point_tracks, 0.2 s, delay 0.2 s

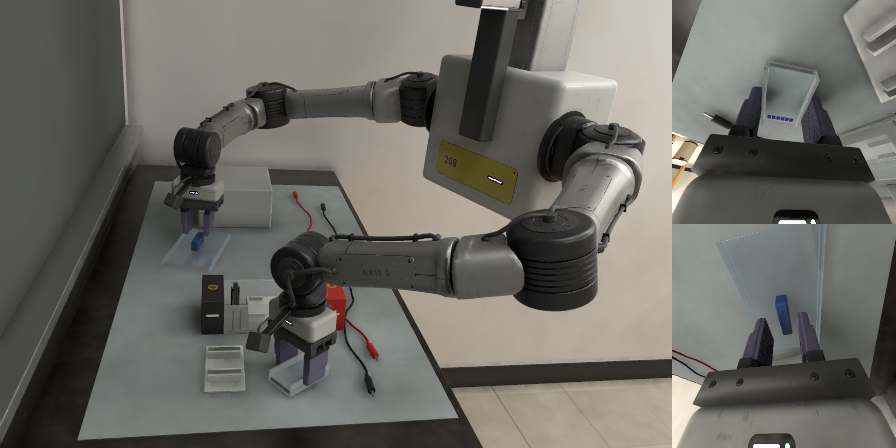R -290 5 1203, -9 91 40, -99 -12 3, 32. L -54 214 871, -5 92 38, -73 -30 62, 50. Base. Camera 573, 10 -91 -40
0: (196.9, 171.7, 1.155)
1: (209.3, 227.0, 1.203)
2: (184.9, 224.2, 1.204)
10: (301.8, 294.4, 0.826)
11: (284.1, 353.3, 0.893)
12: (315.5, 373.9, 0.850)
base: (0.000, 0.000, 0.000)

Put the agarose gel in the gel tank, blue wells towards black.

0: (196.9, 171.7, 1.155)
1: (209.3, 227.1, 1.202)
2: (184.9, 224.2, 1.204)
10: (302.6, 286.4, 0.821)
11: (285.7, 347.0, 0.887)
12: (315.3, 365.6, 0.847)
